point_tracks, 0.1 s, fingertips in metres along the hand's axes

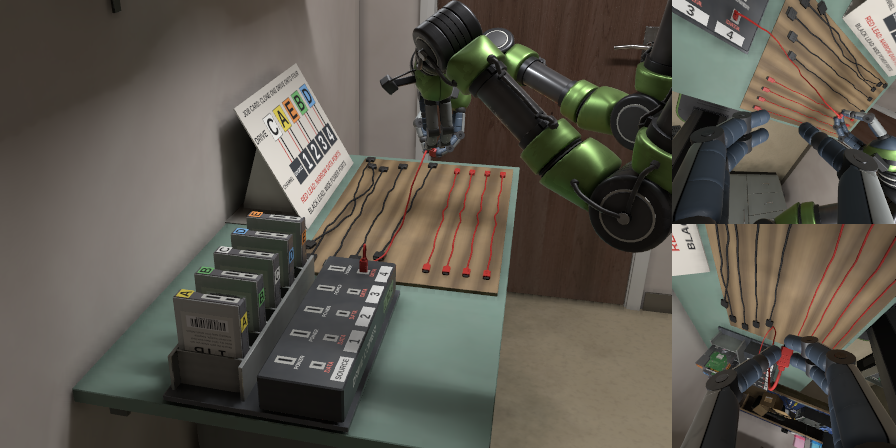R 197 -154 1483, -28 96 2, 95 28 15, 5, tips 0 -12 145, 12 9 147, -12 13 147. L 161 -155 1232, 7 70 71, -17 -69 70, 32, tips 0 25 146, 12 -24 146, -12 -24 147. Base. Camera 690, -2 -90 -43
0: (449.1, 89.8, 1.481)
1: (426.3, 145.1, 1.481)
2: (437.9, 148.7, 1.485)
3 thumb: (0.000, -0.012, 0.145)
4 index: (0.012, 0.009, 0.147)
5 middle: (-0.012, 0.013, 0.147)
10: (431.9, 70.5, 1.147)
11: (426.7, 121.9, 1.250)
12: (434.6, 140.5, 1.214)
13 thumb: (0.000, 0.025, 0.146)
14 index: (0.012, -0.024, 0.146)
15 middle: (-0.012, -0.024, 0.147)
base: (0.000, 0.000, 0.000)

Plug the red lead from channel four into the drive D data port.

0: (452.8, 87.3, 1.459)
1: (427.7, 139.8, 1.440)
2: (436.7, 143.9, 1.444)
3 thumb: (0.000, -0.007, 0.144)
5 middle: (-0.012, 0.004, 0.144)
10: (444.7, 61.8, 1.210)
11: (434.3, 110.8, 1.314)
12: (441.0, 128.9, 1.278)
14 index: (0.012, -0.024, 0.147)
